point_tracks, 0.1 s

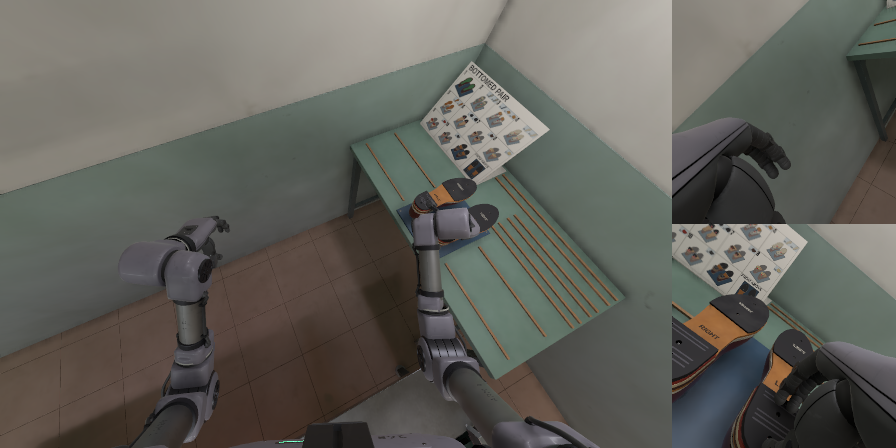R 372 23 742, 0 39 92, 90 -39 17, 34, tips 15 22 124, 23 71 125, 5 72 125, -11 40 66, -27 37 59. L -320 51 625, 0 39 92, 4 92 -39, 63, tips 15 -7 124, 24 -86 125, 5 -86 125, -11 -40 66, -27 -38 59. Base. Camera 1652, 0 -39 -92
0: (467.2, 214.4, 0.632)
1: (440.7, 233.1, 0.737)
2: (454.1, 226.6, 0.746)
3: (0.015, 0.022, 0.124)
4: (0.023, 0.071, 0.125)
5: (0.005, 0.072, 0.125)
6: (-0.011, 0.040, 0.066)
7: (-0.027, 0.037, 0.059)
10: (195.5, 224.8, 0.514)
11: (217.6, 255.9, 0.608)
12: (222.5, 227.4, 0.641)
13: (0.015, -0.007, 0.124)
14: (0.024, -0.086, 0.125)
15: (0.005, -0.086, 0.125)
16: (-0.011, -0.040, 0.066)
17: (-0.027, -0.038, 0.059)
base: (0.000, 0.000, 0.000)

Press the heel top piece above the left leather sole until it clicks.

0: (464.0, 216.9, 0.645)
1: (437.9, 235.4, 0.750)
2: (452.1, 228.5, 0.760)
3: (0.015, 0.020, 0.125)
4: (0.023, 0.074, 0.126)
5: (0.005, 0.074, 0.125)
7: (-0.027, 0.038, 0.060)
10: (195.3, 225.0, 0.514)
11: (217.5, 256.2, 0.608)
12: (222.4, 227.5, 0.641)
16: (-0.012, -0.039, 0.066)
